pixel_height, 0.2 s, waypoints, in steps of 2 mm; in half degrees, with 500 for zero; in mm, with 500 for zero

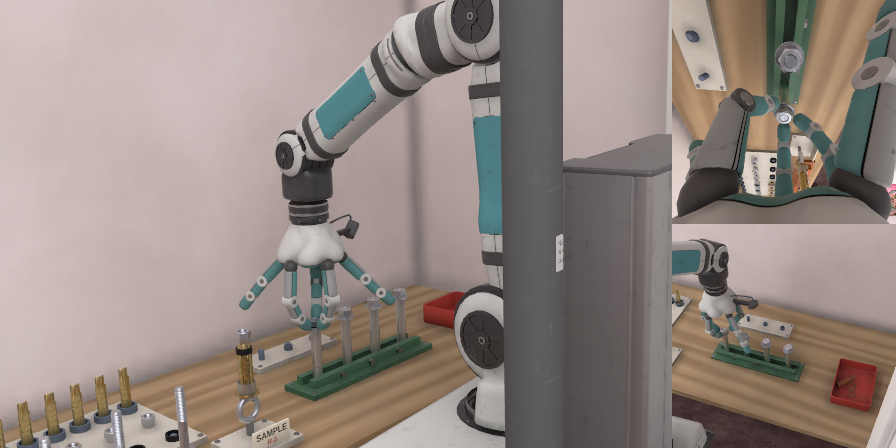R -53 403 1248, 0 100 0, -7 0 -100, 26, tips 0 -22 146, 113 -37 129, 12 17 146, -12 17 146, -113 -36 129. Camera 1337, -1 20 98, 100 5 0

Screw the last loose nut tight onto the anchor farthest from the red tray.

R314316467500447500492t500505500i501500499m498496500r503497500l501500501
